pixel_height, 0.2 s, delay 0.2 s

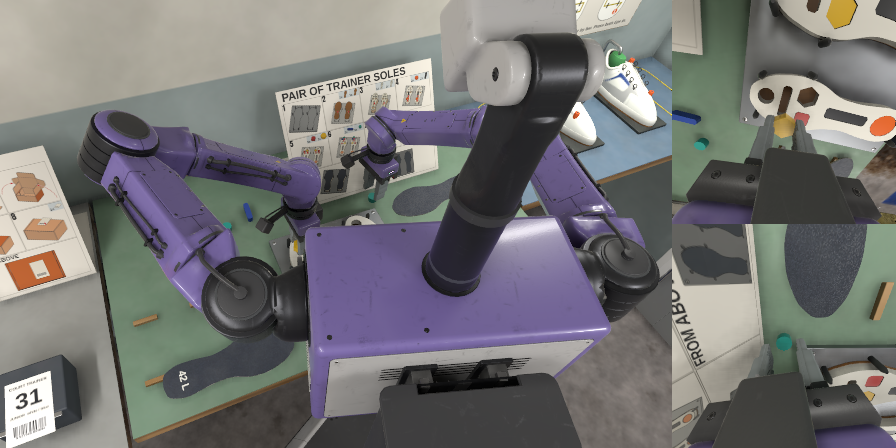R 148 925 828, 0 100 0, 56 0 -83, 35. L -33 887 625, 0 100 0, 47 0 -88, 28. Base. Camera 968, 4 79 61, 100 -5 0

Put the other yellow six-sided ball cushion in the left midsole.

R373188042500500500500 L320250066500508499472 B500500500
